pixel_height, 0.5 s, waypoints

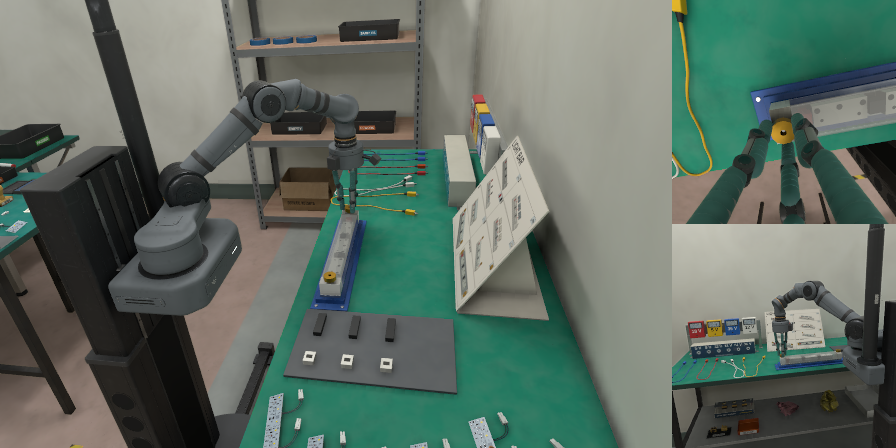R -1 650 1244, 0 100 0, 37 0 -93, 28. Base. Camera 734, -3 50 87, 100 7 0

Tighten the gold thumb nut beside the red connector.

R349205084500496499515
